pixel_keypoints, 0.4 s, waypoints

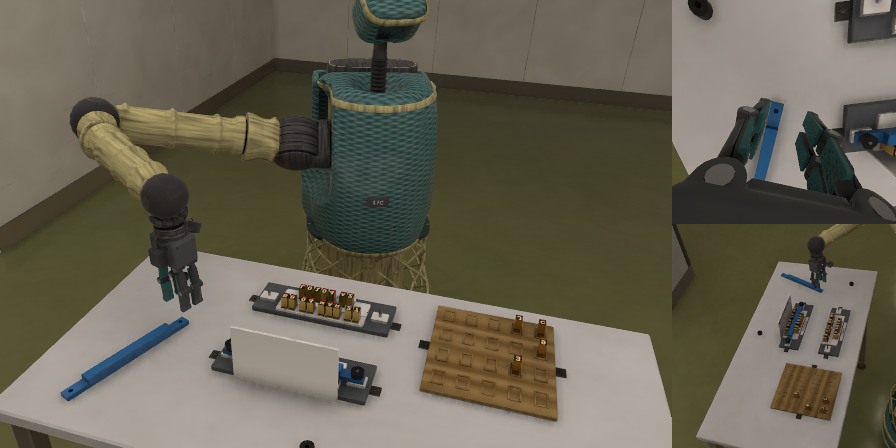R -321 147 1235, 1 87 50, 77 31 -55, 45. Base. Camera 1703, 2 -87 -49

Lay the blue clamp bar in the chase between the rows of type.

R331541506328606503348623505 B500500500
